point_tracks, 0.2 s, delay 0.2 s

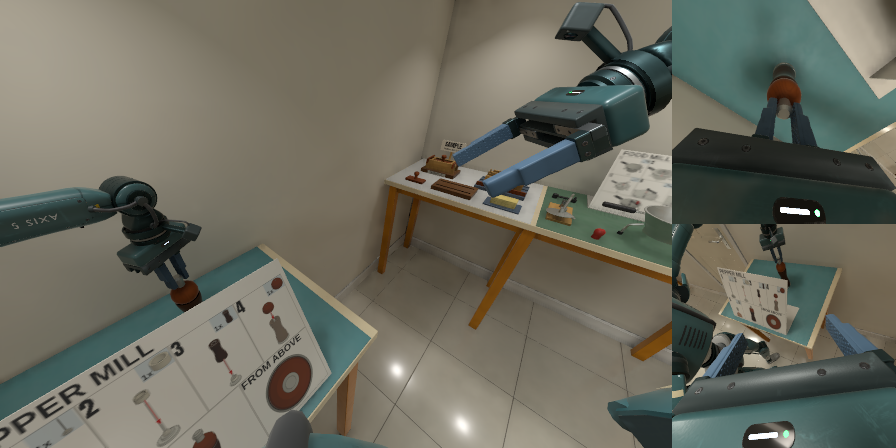R 183 -72 289, -79 45 42, 17 -50 85, 110. L -359 123 506, 0 83 56, -25 55 -80, 21. Base. Camera 578, 0 -83 -56
0: (595.6, 104.0, 0.239)
1: (500.1, 184.7, 0.234)
2: (461.3, 154.8, 0.344)
10: (151.6, 235.4, 0.438)
11: (168.5, 284.6, 0.490)
12: (183.3, 271.2, 0.522)
base: (0.000, 0.000, 0.000)

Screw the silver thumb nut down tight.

0: (594.1, 104.0, 0.239)
1: (499.0, 184.5, 0.235)
2: (460.7, 154.8, 0.345)
10: (152.2, 236.8, 0.441)
11: (171.2, 280.4, 0.504)
12: (181.4, 277.5, 0.512)
